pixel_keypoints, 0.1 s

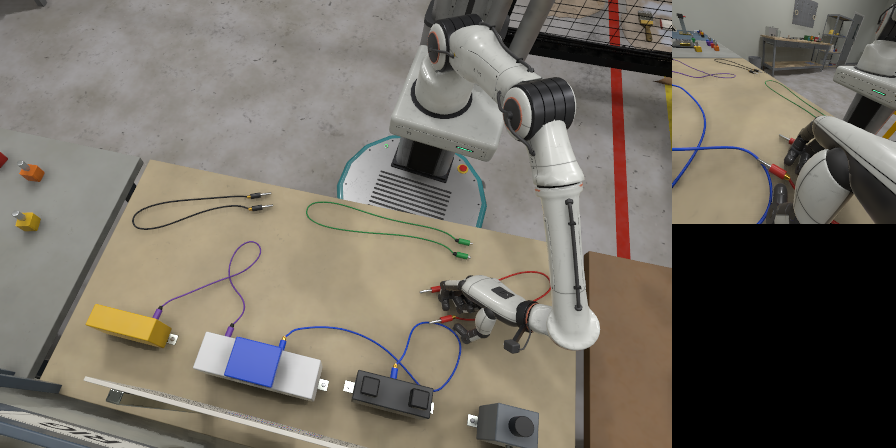R 276 230 1057, -39 55 74, -40 -82 40, 18, tips 24 38 155, 24 94 156, 9 62 105, -14 57 93, -31 56 84. Base. Camera 1875, -1 -43 -90

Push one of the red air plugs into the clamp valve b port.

R643608501614647502609630500t500507500i500497500m500500499r500500500l501500500 B500500500
